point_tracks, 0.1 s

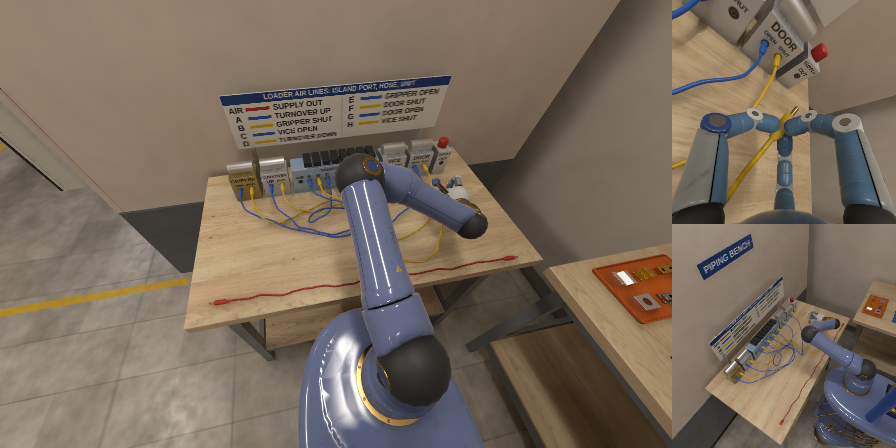R 371 -117 846, 15 -47 87, 93 -22 -28, 9, tips 0 -14 132, 8 4 129, -12 8 132. Base. Head -12 52. Camera 710, 0 -62 -79
0: (455.6, 202.2, 0.741)
1: (441.6, 189.0, 0.850)
2: (450.8, 186.8, 0.842)
3: (0.000, -0.014, 0.132)
4: (0.008, 0.004, 0.129)
5: (-0.012, 0.008, 0.132)
base: (0.000, 0.000, 0.000)
head: (-0.209, 0.907)

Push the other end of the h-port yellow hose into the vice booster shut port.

0: (445.2, 189.4, 0.760)
1: (427.1, 179.9, 0.870)
2: (432.9, 177.8, 0.867)
3: (0.000, -0.002, 0.123)
4: (0.002, 0.000, 0.126)
5: (0.002, -0.006, 0.117)
